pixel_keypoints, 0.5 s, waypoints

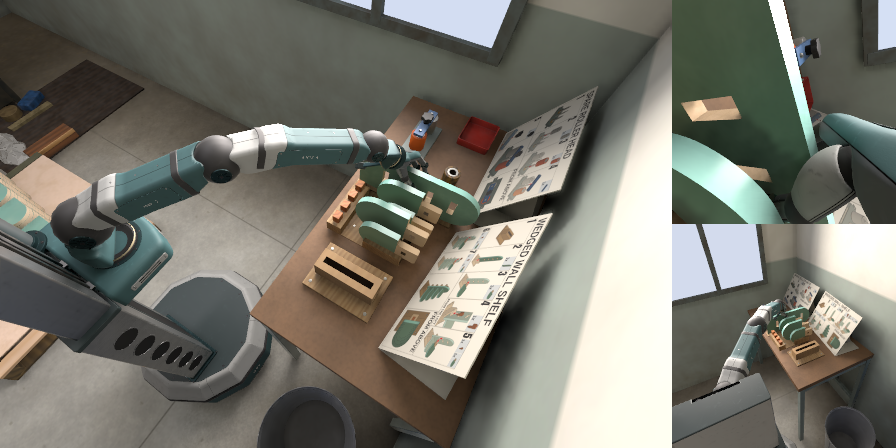R 238 -120 976, 45 71 54, 58 -69 43, 26, tips 15 26 124, 21 67 126, 4 67 125. Base. Camera 900, -2 -49 -87

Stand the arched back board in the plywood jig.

R566387500578441506581434494t501515500i500486499m500485500 B500500500
